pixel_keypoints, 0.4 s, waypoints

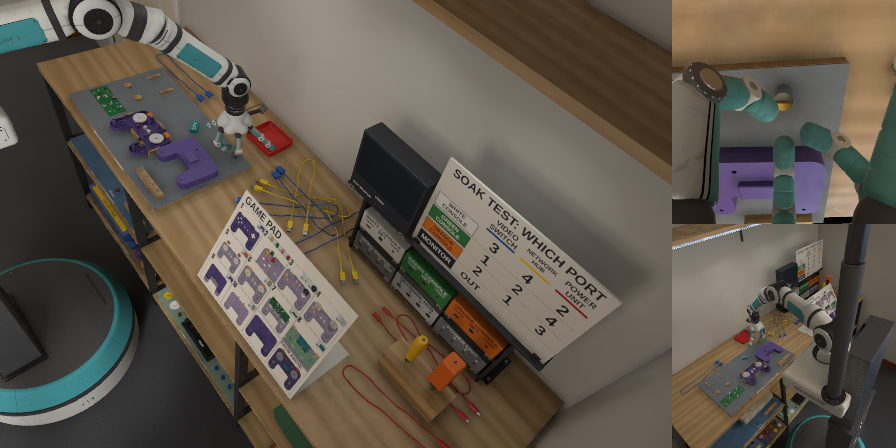R -324 -248 1561, -17 61 77, -29 72 -63, 25, tips 0 -21 132, 113 -36 129, 12 17 133, -12 16 133, -112 -37 130. Base. Camera 1983, 17 -61 -78

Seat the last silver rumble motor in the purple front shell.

R399340500397374501399392500t500500500i500499500m500500500r500500500l499500499 B500500500
